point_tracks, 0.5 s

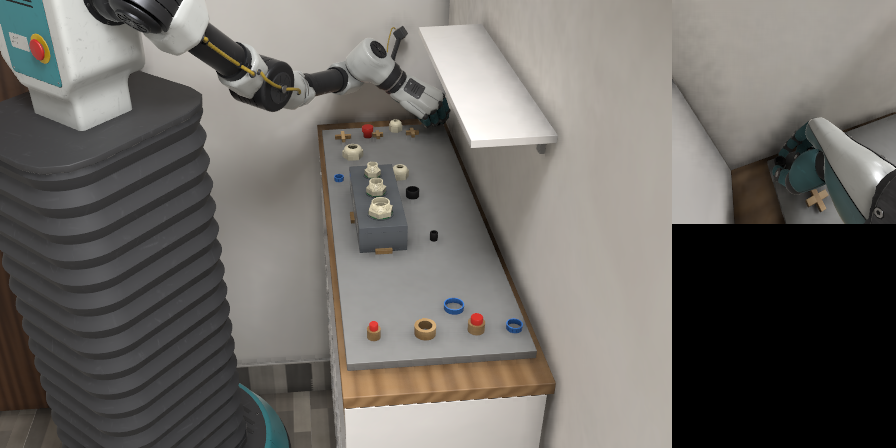R 227 -241 1765, 35 47 81, 80 29 -52, 4, tips 15 33 124, 16 62 125, 7 44 71, -10 40 63, -21 39 57. Base. Camera 796, -3 -84 -54
0: (421.4, 84.3, 1.668)
1: (430.5, 115.8, 1.771)
2: (439.8, 118.2, 1.759)
3: (0.015, 0.033, 0.124)
4: (0.016, 0.062, 0.125)
5: (0.007, 0.044, 0.071)
6: (-0.010, 0.040, 0.063)
7: (-0.021, 0.039, 0.057)
base: (0.000, 0.000, 0.000)

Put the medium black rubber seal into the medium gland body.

0: (423.1, 66.1, 1.615)
1: (425.8, 100.4, 1.721)
2: (434.5, 101.6, 1.714)
3: (0.015, 0.038, 0.123)
4: (0.016, 0.057, 0.124)
5: (0.007, 0.044, 0.067)
6: (-0.010, 0.041, 0.060)
7: (-0.021, 0.040, 0.054)
